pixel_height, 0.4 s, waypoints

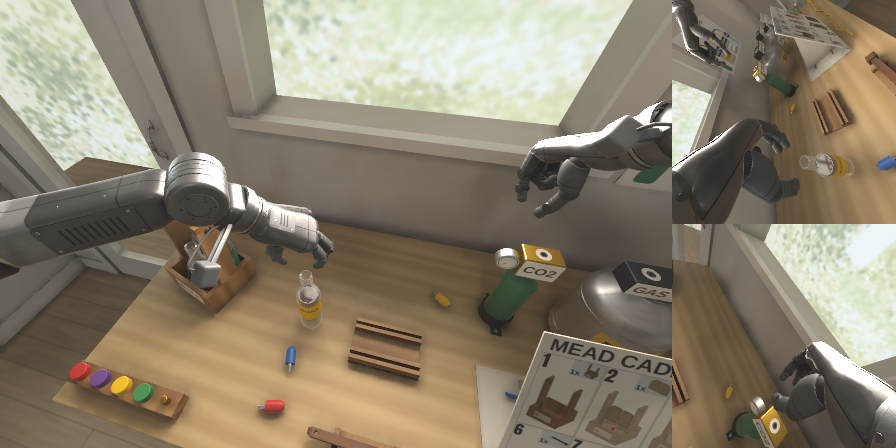R 304 293 329, 0 100 0, -26 0 97, 11, tips 15 29 124, 15 65 126, 6 44 74, -10 40 66, -22 39 60. L -65 414 309, 0 97 25, -100 0 -2, 46, tips 14 -16 124, 24 -77 125, 6 -78 125, -10 -41 66, -21 -39 60. Base. Head -5 46. Camera 655, 0 72 69, 100 0 0

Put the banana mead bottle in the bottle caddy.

R531201361500500500499t500501500i500500500m500500500r500500500l500500500 L303269203501504500499t500500500l500500500 B500500500
